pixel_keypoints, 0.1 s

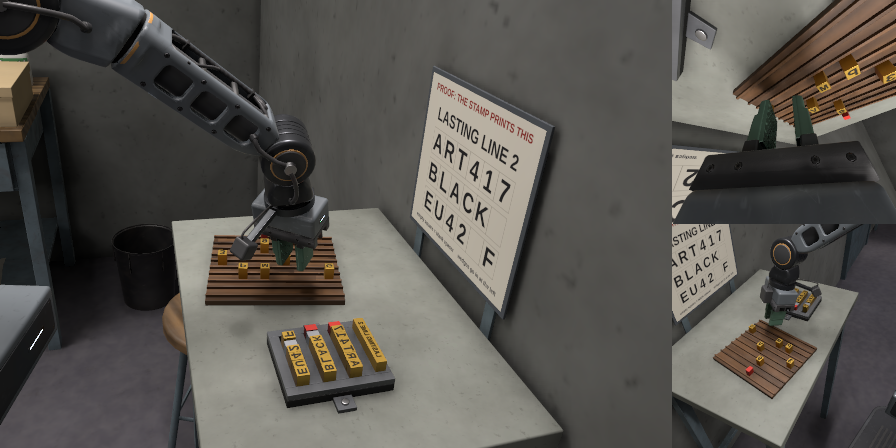R -62 46 859, 2 75 66, -92 -25 30, 23. Camera 1369, 8 -89 -45

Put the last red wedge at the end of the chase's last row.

R445437531467538522444525528
